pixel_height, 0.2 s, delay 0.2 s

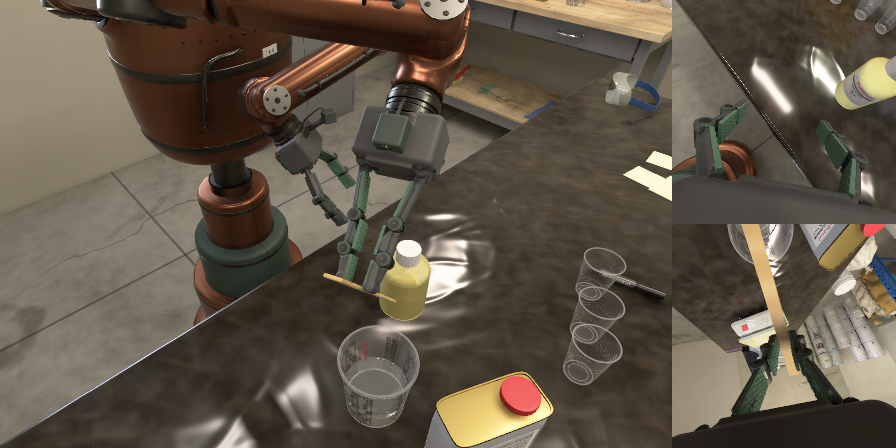R 23 359 335, -32 62 -72, 89 -6 -45, 19. L 11 572 733, 58 81 -8, -14 0 -99, 116. Camera 673, -1 66 76, 100 1 0

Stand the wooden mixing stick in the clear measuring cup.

R361310292492496507481 L344199101
